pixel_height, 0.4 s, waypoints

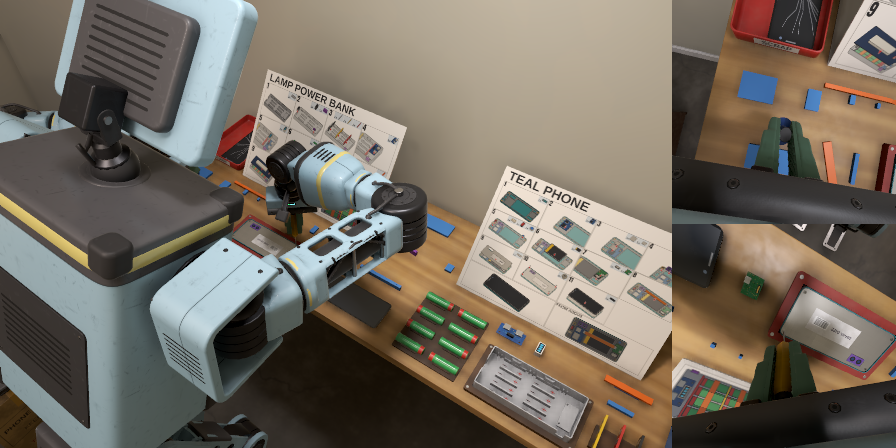R -109 986 871, -1 100 1, -100 0 -8, 13. L -388 988 1085, 25 90 35, 81 0 -58, 10. Base. Camera 1075, -1 75 67, 100 1 0

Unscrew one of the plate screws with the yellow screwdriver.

R293226092499559501487 L192167086500500500490 B500500500
